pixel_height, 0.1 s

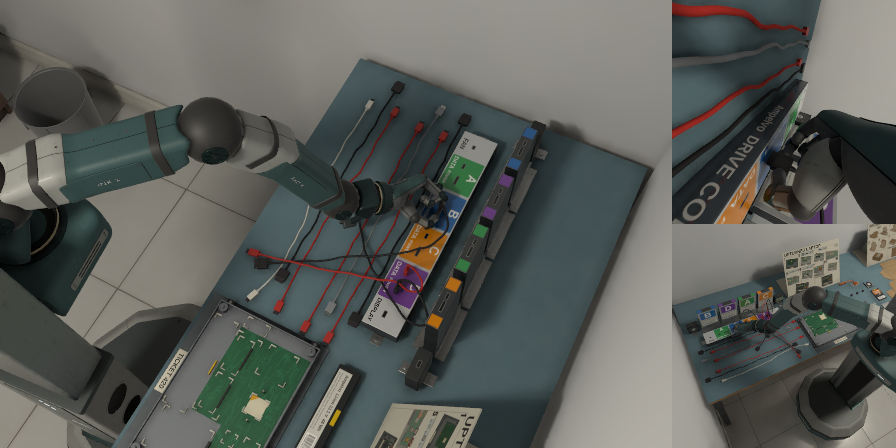R 114 1381 703, 76 52 -40, 45 2 89, 8, tips 18 31 107, 19 62 109, 6 45 63. Base. Camera 1431, -7 89 45, 100 7 0

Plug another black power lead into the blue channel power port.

R442215045499499501492t502519490i502480489m500500499 B500500500
